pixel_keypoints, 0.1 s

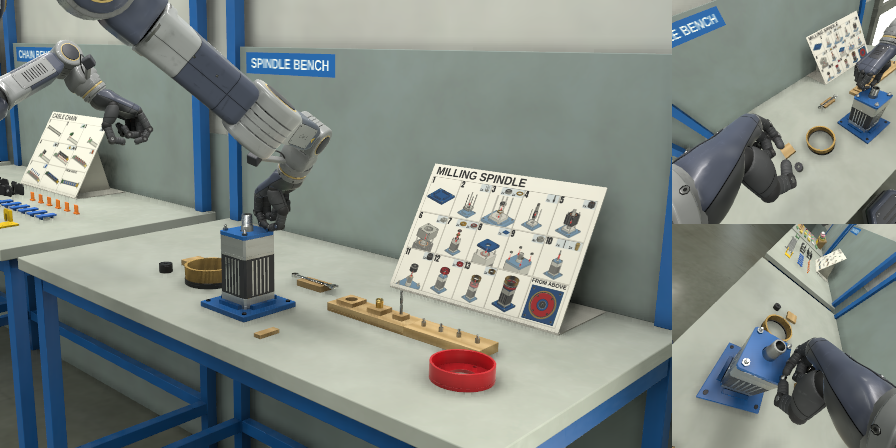R -132 16 1608, -1 98 22, -59 -18 79, 0, tips 17 37 107, 18 59 108, 6 44 74, -10 40 66, -21 39 60. L -461 -174 1781, 17 98 -7, -86 11 -50, 8, tips 18 -30 106, 18 -64 108, 6 -44 74, -10 -40 66, -21 -39 59. Base. Camera 1382, 1 -98 -22

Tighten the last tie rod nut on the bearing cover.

R434424500437513500430510500t501501498i501495498m500500497r500500497l500500498 L287306500287384499302383501t500500500i499500500m500500500r500500499l500500500
